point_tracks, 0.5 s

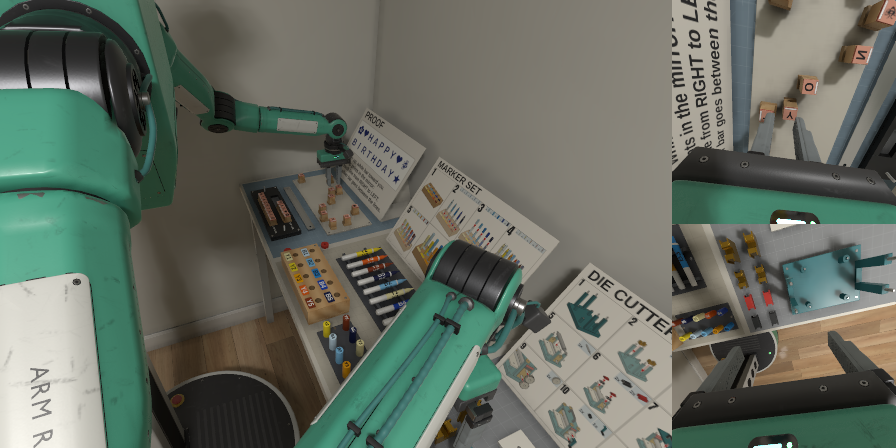R 132 227 494, -1 81 59, 34 56 -76, 110. L -9 -155 1361, -2 81 58, -93 20 -31, 25. Base. Camera 740, 1 -81 -59
0: (453.6, 338.3, 0.423)
1: (411.1, 354.5, 0.543)
2: (465.2, 444.9, 0.445)
10: (332.9, 149.5, 1.292)
11: (326.6, 181.3, 1.354)
12: (338.2, 179.2, 1.368)
base: (0.000, 0.000, 0.000)

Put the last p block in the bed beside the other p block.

0: (453.0, 338.4, 0.423)
1: (410.7, 354.6, 0.543)
2: (464.8, 445.0, 0.445)
10: (338.1, 149.3, 1.301)
11: (331.8, 180.7, 1.365)
12: (343.2, 178.6, 1.379)
